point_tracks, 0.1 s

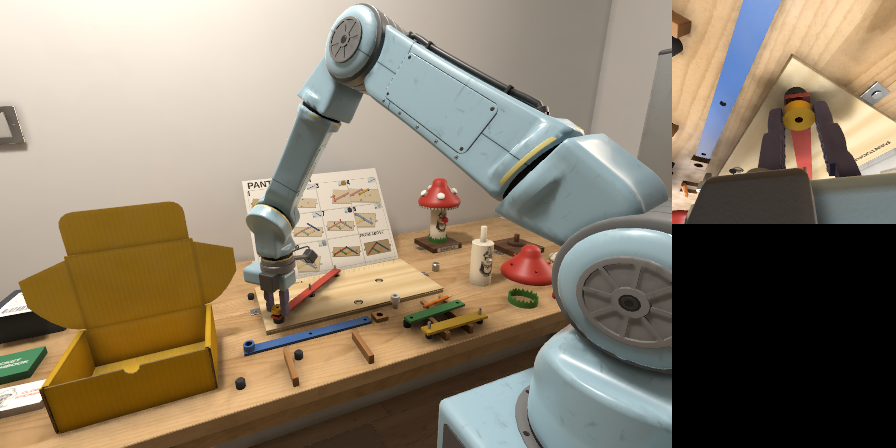R -111 174 681, 4 95 29, -89 -9 44, 25. Base. Camera 403, -5 -96 -29
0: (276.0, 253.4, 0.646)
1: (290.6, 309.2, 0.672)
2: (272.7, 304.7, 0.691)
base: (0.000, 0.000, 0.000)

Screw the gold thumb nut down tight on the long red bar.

0: (274.3, 255.1, 0.646)
1: (284.1, 309.8, 0.676)
2: (276.1, 307.8, 0.685)
